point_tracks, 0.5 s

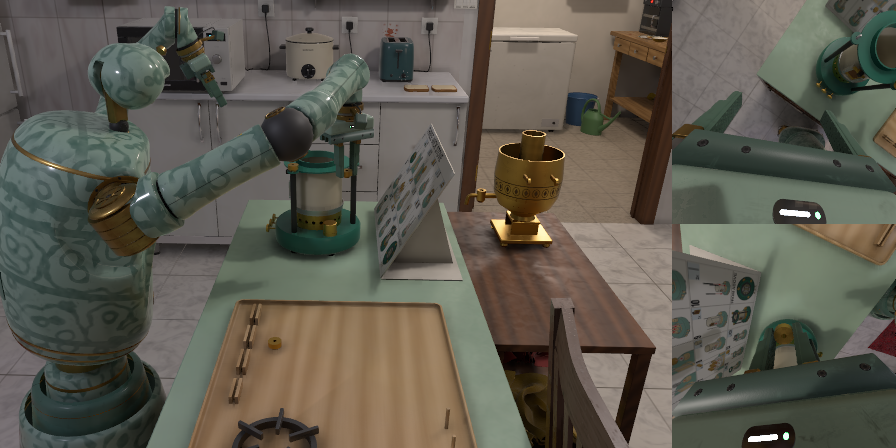R 24 -119 1373, 0 91 41, -86 21 -47, 25. L -316 -338 1634, 38 76 52, 38 38 -84, 110. Base. Camera 705, 1 -91 -41
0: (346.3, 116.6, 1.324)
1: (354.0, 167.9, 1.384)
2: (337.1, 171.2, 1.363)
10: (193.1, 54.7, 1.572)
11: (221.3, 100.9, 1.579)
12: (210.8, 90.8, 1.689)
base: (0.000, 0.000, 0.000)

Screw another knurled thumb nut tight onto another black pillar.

0: (344.6, 113.4, 1.330)
1: (347.8, 165.5, 1.384)
2: (340.3, 167.1, 1.374)
10: (193.1, 54.7, 1.572)
11: (221.2, 100.9, 1.579)
12: (210.8, 90.7, 1.688)
